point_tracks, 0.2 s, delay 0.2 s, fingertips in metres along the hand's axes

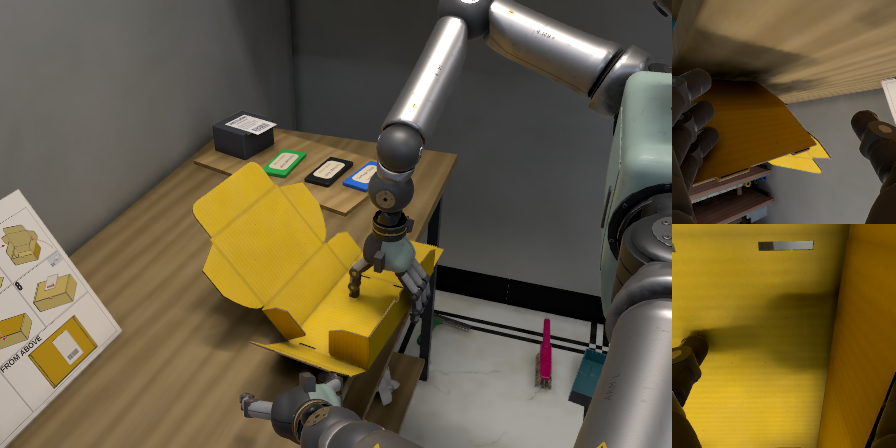R 95 139 1234, 2 84 54, 91 21 -35, 109, tips 0 -66 144, 23 61 146, 0 61 146, -23 61 147. L -70 252 974, -29 3 96, -96 1 -29, 100, tips 0 59 145, 23 -58 147, 0 -58 147, -23 -57 146. Base. Camera 799, -2 -84 -54
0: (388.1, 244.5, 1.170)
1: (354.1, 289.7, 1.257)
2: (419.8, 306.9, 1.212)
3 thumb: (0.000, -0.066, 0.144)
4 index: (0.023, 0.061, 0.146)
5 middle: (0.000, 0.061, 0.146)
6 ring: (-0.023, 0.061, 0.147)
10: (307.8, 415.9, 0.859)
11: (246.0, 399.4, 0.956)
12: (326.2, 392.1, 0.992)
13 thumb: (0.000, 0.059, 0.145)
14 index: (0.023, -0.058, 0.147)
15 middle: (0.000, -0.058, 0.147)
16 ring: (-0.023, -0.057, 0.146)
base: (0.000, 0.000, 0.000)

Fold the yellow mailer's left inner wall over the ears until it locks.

0: (388.2, 246.7, 1.174)
1: (359.9, 293.9, 1.258)
2: (418.1, 307.3, 1.216)
3 thumb: (0.000, -0.054, 0.146)
4 index: (0.023, 0.061, 0.147)
10: (281.9, 408.9, 0.881)
11: (238.1, 387.1, 0.993)
12: (317.2, 370.1, 1.006)
14 index: (0.023, -0.057, 0.147)
16 ring: (-0.023, -0.056, 0.147)
